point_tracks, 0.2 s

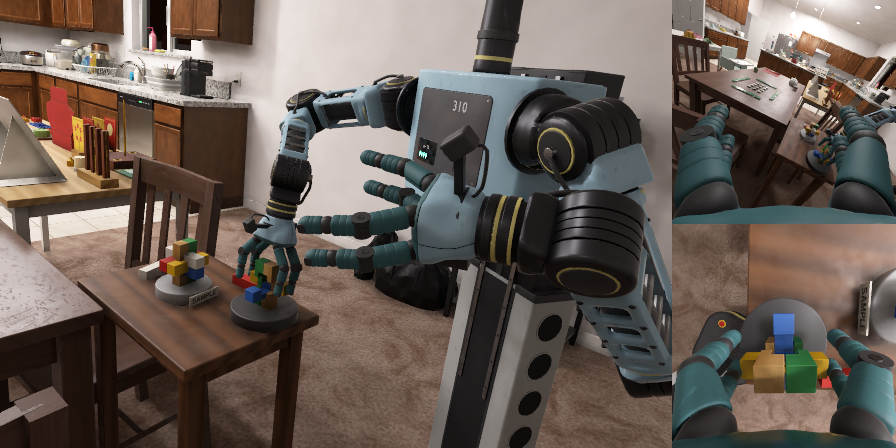R -144 113 987, -24 96 13, -80 -27 54, 89, tips 18 -53 131, 19 53 131, -19 54 131, -19 -53 131. L 11 -19 487, -88 -16 44, 45 -55 71, 112, tips 19 66 131, 19 -66 131, -19 -66 131, -19 66 131. Base. Camera 1251, 11 -95 -30
0: (277.5, 221.8, 0.972)
1: (284.0, 288.2, 0.958)
2: (245.1, 270.1, 1.017)
3: (0.018, -0.053, 0.131)
4: (0.019, 0.053, 0.131)
5: (-0.019, 0.054, 0.131)
6: (-0.019, -0.053, 0.131)
10: (466.8, 223.0, 0.435)
11: (372.5, 172.2, 0.534)
12: (314.7, 241.3, 0.441)
13: (0.019, 0.066, 0.131)
14: (0.019, -0.066, 0.131)
15: (-0.019, -0.066, 0.131)
16: (-0.019, 0.066, 0.131)
base: (0.000, 0.000, 0.000)

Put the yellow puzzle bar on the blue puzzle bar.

0: (277.1, 222.0, 0.971)
1: (283.5, 288.4, 0.957)
2: (244.8, 270.4, 1.016)
5: (-0.019, 0.039, 0.132)
6: (-0.019, -0.038, 0.132)
10: (466.9, 223.2, 0.434)
11: (372.6, 172.3, 0.534)
12: (314.7, 241.4, 0.441)
